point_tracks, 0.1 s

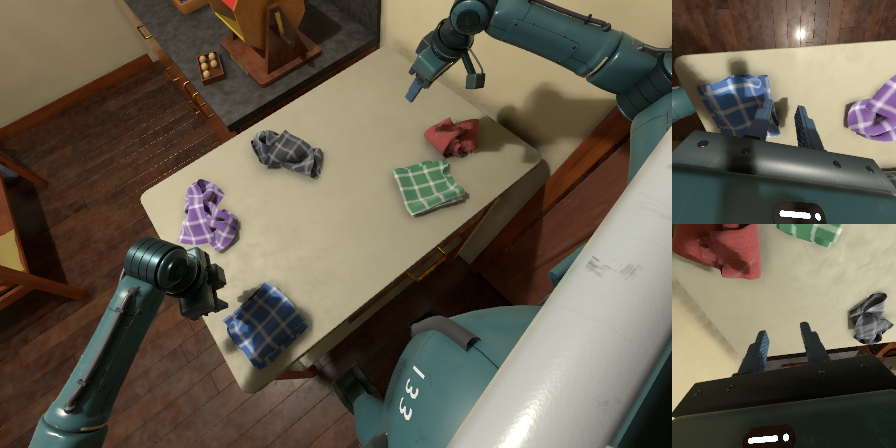R 182 -295 684, -15 19 97, -72 66 -24, 45. L -233 142 624, 8 43 90, -35 -83 43, 32. Base. Camera 1505, -9 -43 -90
0: (445.6, 46.9, 0.568)
1: (428.1, 79.5, 0.692)
2: (408.8, 95.8, 0.676)
10: (188.1, 278.3, 0.516)
11: (215.6, 282.4, 0.635)
12: (220.6, 307.0, 0.613)
base: (0.000, 0.000, 0.000)

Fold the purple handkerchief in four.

0: (445.5, 47.0, 0.568)
1: (428.1, 79.5, 0.692)
2: (408.8, 95.8, 0.676)
10: (184.5, 259.6, 0.532)
11: (213.1, 266.5, 0.651)
12: (215.3, 291.4, 0.628)
